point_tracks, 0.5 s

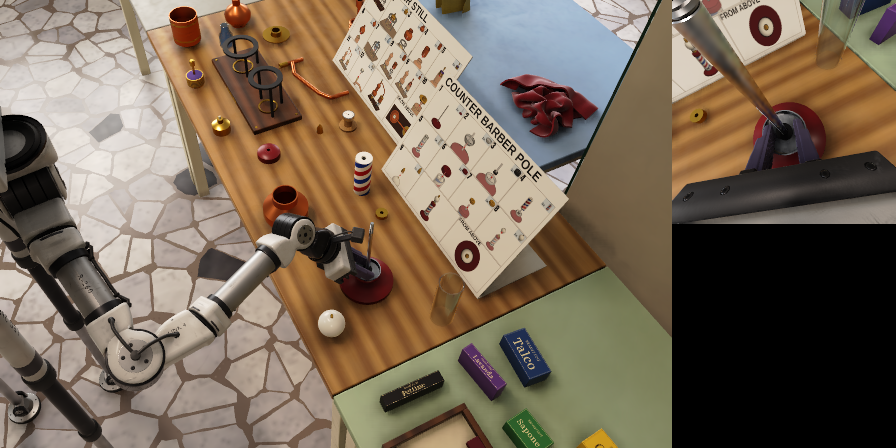R 64 94 1333, 65 35 68, 18 79 -59, 27. Base. Camera 1180, 2 -60 -80
0: (328.2, 248.4, 1.252)
1: (362.5, 257.8, 1.346)
2: (367.0, 275.9, 1.319)
base: (0.000, 0.000, 0.000)

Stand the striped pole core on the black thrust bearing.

0: (323.7, 243.7, 1.239)
1: (358.6, 253.6, 1.333)
2: (363.0, 271.7, 1.306)
